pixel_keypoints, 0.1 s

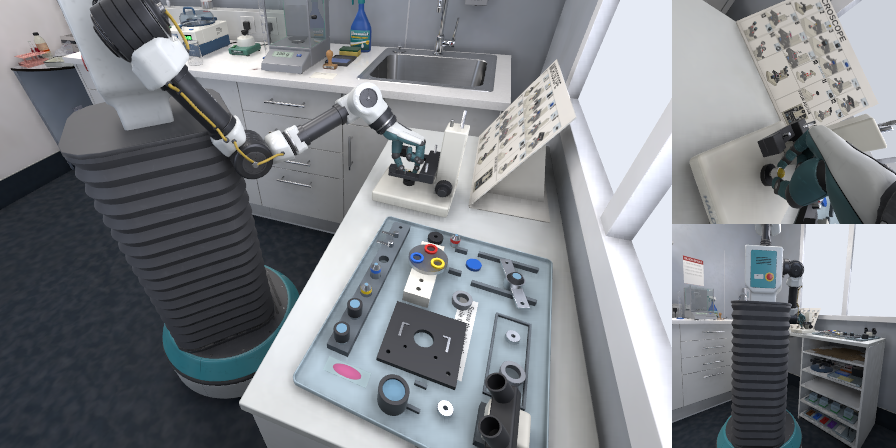R 197 -139 919, 13 92 37, 99 -13 -3, 5, tips 14 31 124, 16 57 126, 7 45 64, -10 43 56, -22 42 51. Base. Camera 1382, -3 -76 -65

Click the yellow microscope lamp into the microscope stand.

R570355504569425504575423504t501507499i501493498m500500500r500500500l500500500 B500500500
